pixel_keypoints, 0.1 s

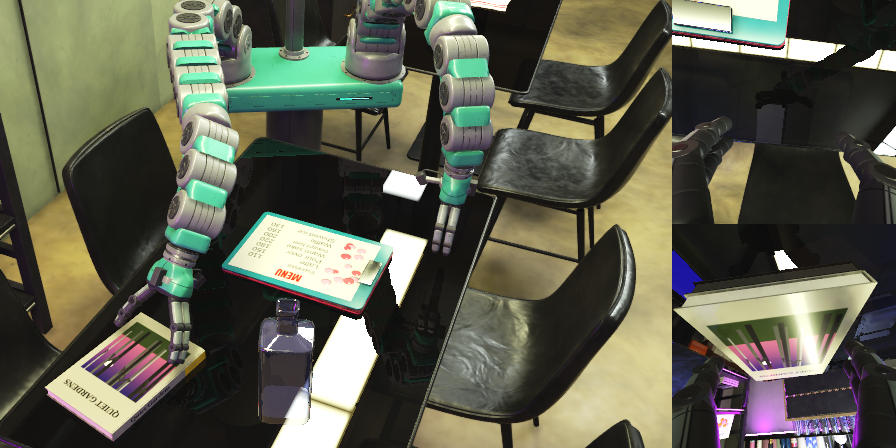R -339 204 1347, -38 92 7, 80 37 -47, 126, tips 0 -75 145, 12 74 147, -12 74 146. L 237 11 1589, -6 79 62, 30 -57 76, 113, tips 0 66 145, 12 -64 147, -12 -65 147. Camera 1065, 6 -79 -62

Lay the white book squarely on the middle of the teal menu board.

R337579501285644500341697500t500500500i500500500m500500500 L618437501615479502603536499t500500500i500500500m500500500
